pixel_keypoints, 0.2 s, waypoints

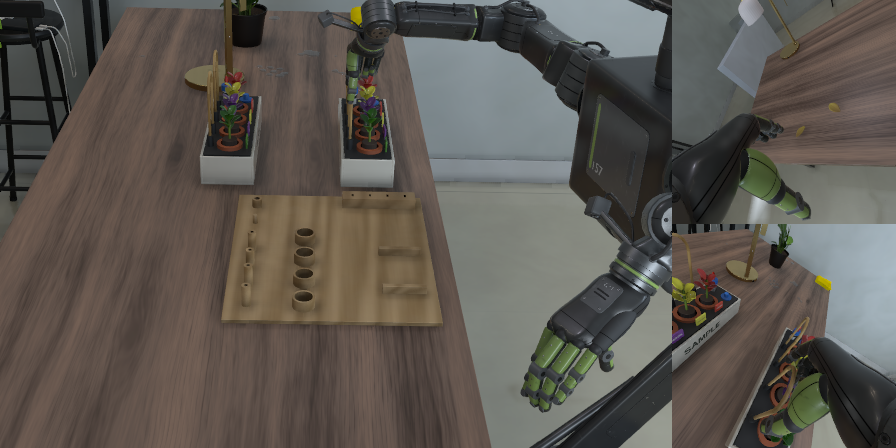R 29 -289 2186, -19 86 47, -2 -49 87, 59, tips 15 -3 124, 15 97 125, 6 44 74, -10 40 66, -22 39 60. L 280 183 1225, -3 87 49, 87 -21 44, 96, tips 15 12 123, 21 -106 124, 4 -106 125, -13 -107 122, -28 -104 102. Base. Camera 1008, 3 -87 -49

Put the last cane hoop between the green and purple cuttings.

R525208497515298496512277499t500500500i500500500m500500500r500500500l500500500 L746600500
